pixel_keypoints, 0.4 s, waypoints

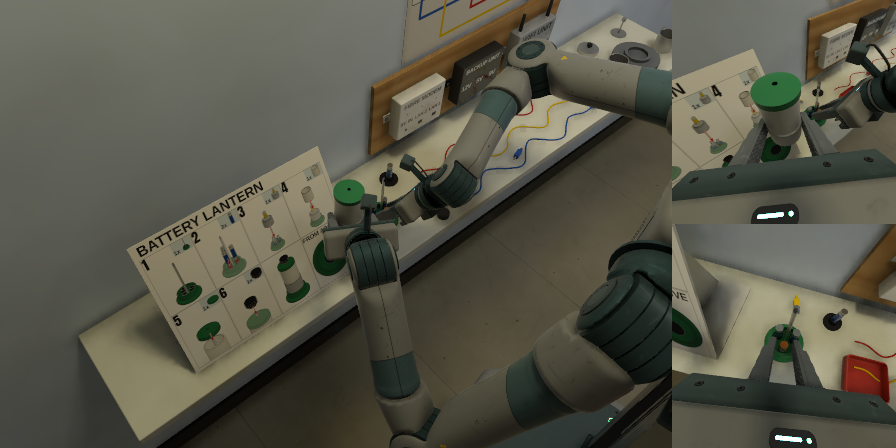R 119 -29 1367, -41 18 89, 69 -58 43, 30. L 25 -13 1185, -13 -29 95, 99 -13 9, 59. Base. Camera 1123, 0 -61 -79

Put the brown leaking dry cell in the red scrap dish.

R578463500546485503554475497 L521516500529485499495491500 B500500500
